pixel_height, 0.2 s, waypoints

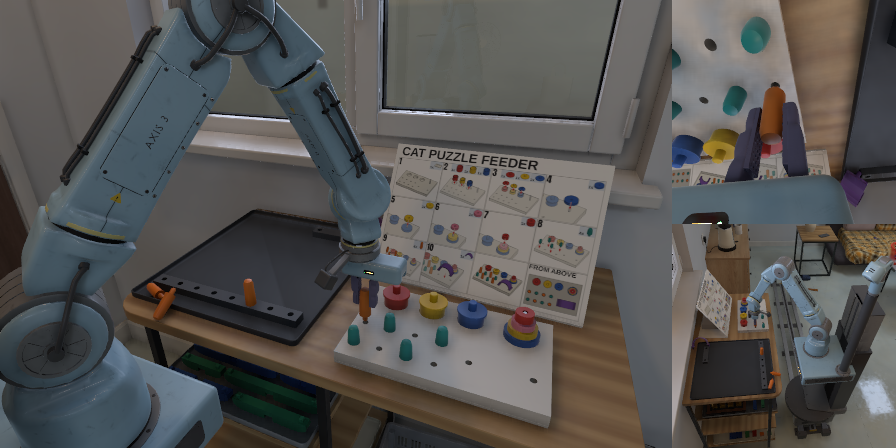R 28 453 632, 0 100 0, -90 0 43, 18. Base. Camera 532, -1 44 90, 100 3 0

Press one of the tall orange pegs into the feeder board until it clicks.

R360301068500500500482 B500500500
